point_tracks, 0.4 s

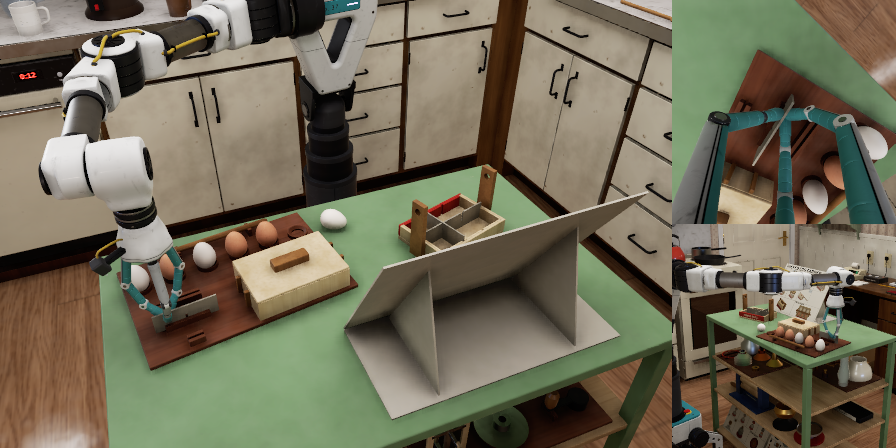R -288 153 966, 3 80 60, -48 -52 71, 0, tips 0 -6 199, 4 4 199, -4 4 198. Base. Camera 737, -3 -80 -60
0: (149.0, 259.4, 0.894)
1: (166.7, 316.8, 0.959)
2: (163.5, 309.4, 0.973)
3: (0.000, -0.006, 0.199)
4: (0.004, 0.004, 0.199)
5: (-0.004, 0.004, 0.198)
base: (0.000, 0.000, 0.000)

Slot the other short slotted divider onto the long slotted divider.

0: (145.6, 244.5, 0.877)
1: (167.9, 313.4, 0.925)
2: (156.9, 287.9, 0.974)
3: (0.000, 0.024, 0.185)
4: (-0.031, -0.018, 0.177)
5: (0.030, -0.018, 0.178)
